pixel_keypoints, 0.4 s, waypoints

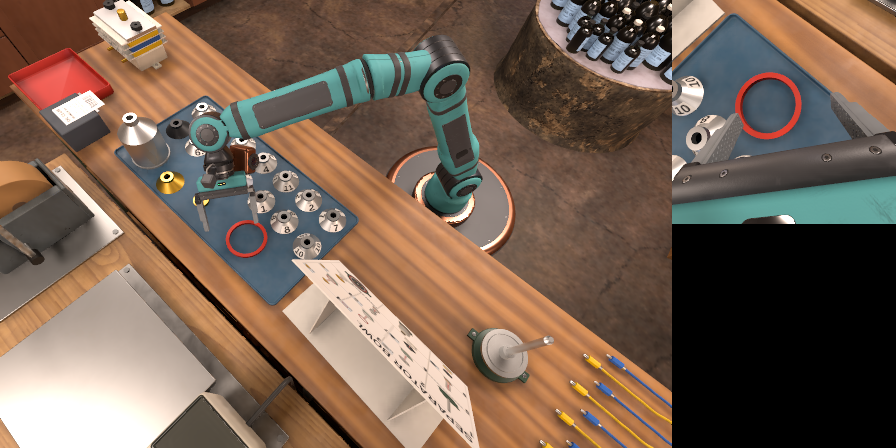R -264 -5 902, 9 91 40, -97 17 -18, 110. Base. Camera 874, 8 -46 -88

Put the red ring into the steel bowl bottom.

R391443491433494502381523488 B500500500
